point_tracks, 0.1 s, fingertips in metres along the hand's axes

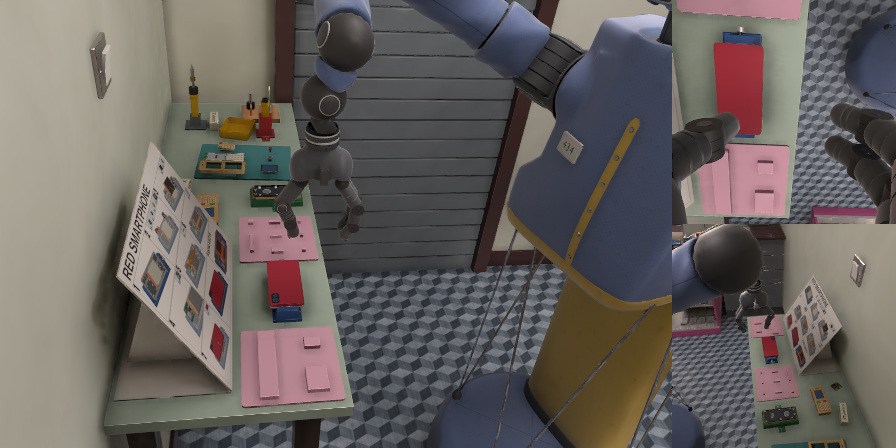R -33 6 1117, -5 82 57, 99 -4 14, 75, tips 0 -49 177, 15 48 178, -15 48 178. Camera 800, 7 -82 -56
0: (319.9, 171.4, 1.049)
1: (293.2, 227.1, 1.111)
2: (342.4, 225.0, 1.124)
3 thumb: (0.000, -0.049, 0.177)
4 index: (0.015, 0.048, 0.178)
5 middle: (-0.015, 0.048, 0.178)

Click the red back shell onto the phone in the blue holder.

done
